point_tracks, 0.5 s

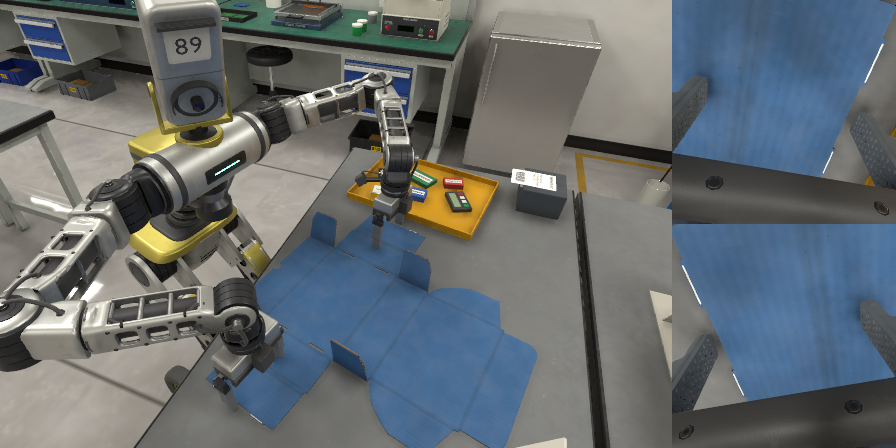R -143 273 744, 2 75 66, 57 -55 61, 110. L 134 18 1058, -3 79 61, 57 -49 66, 110. Base. Camera 702, 1 -77 -64
0: (244.5, 337.5, 0.665)
1: (228.9, 405.6, 0.704)
2: (278.7, 349.0, 0.784)
10: (393.1, 190.4, 0.985)
11: (399.3, 217.8, 1.101)
12: (374.6, 243.3, 1.015)
base: (0.000, 0.000, 0.000)

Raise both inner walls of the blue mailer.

0: (248.7, 334.0, 0.673)
1: (232.3, 402.1, 0.710)
2: (281.4, 346.9, 0.791)
10: (390.5, 193.2, 0.979)
11: (397.7, 219.6, 1.096)
12: (372.7, 246.3, 1.011)
